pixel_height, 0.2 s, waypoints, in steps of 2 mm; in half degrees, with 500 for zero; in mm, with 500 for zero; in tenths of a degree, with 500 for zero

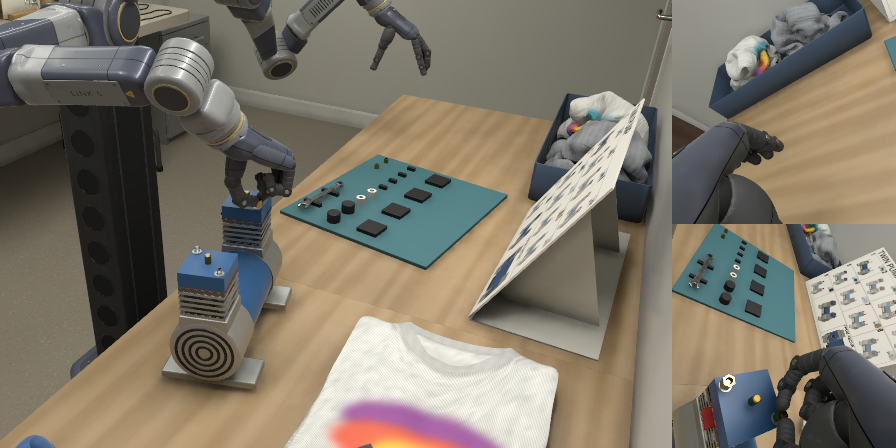R -86 448 848, 0 100 1, 81 0 59, 0, tips 14 36 106, 23 55 108, 7 45 69, -10 41 63, -22 40 57. L 171 451 1583, 0 100 0, -99 0 15, 96, tips 15 12 123, 21 -106 124, 4 -106 125, -13 -107 122, -28 -104 102. Base. Camera 1425, 2 49 87, 100 -5 0

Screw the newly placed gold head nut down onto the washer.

R258206488500500500500t506505497i497495497m500500499r500500499l500500500 L398067487500501500500 B500500500
